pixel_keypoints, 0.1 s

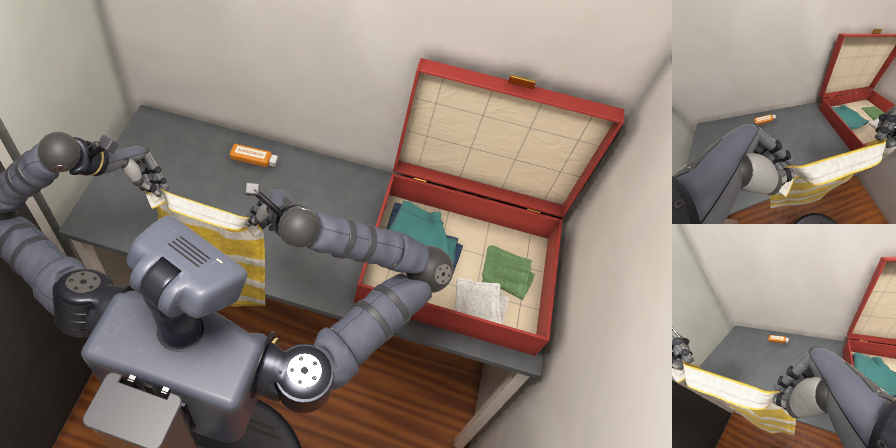R -171 -13 1305, -65 33 68, 30 -71 64, 0, tips 14 37 125, 21 52 126, 4 51 125, -12 47 122, -28 49 109. L -373 -75 1329, 49 69 54, -29 71 -64, 0, tips 15 -39 124, 23 -53 126, 2 -51 125, -13 -47 122, -28 -49 109. Base. Camera 1484, 7 -55 -83

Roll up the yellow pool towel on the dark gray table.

R452468521416504518419494518t506536482i498479491m501491495r500500500l500500500 L289394520324461518327452518t505466483i496521490m502509495r500499500l500500500 B500500500
